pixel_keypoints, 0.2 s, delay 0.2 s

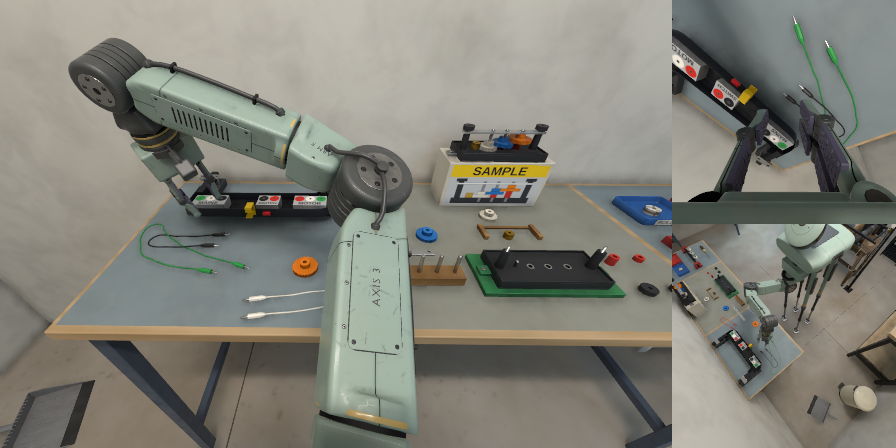R -274 -54 559, 6 56 82, -73 58 -35, 40. Base. Head 0 38. Camera 442, 0 -79 -61

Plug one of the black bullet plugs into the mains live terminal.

R332392547374467493347468540
